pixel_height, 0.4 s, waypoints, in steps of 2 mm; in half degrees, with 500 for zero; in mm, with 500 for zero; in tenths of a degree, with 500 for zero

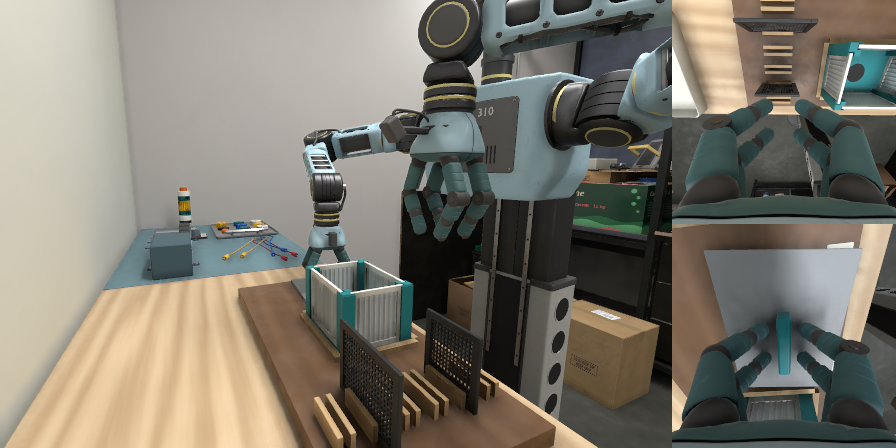R -21 268 784, 0 100 0, 94 0 34, 30, tips 19 -23 131, 19 23 131, -19 23 131, -19 -23 131. L 133 72 423, 0 100 0, -41 0 91, 22, tips 19 19 131, 19 -19 131, -19 -19 131, -19 19 131. Base. Camera 1174, 0 17 99, 100 0 0

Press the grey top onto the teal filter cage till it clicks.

R326280452500500500494t500505500i500495500m500495500r500506500 L441224551500500500501t500500500i500500500m500500500r500500500 B500500500
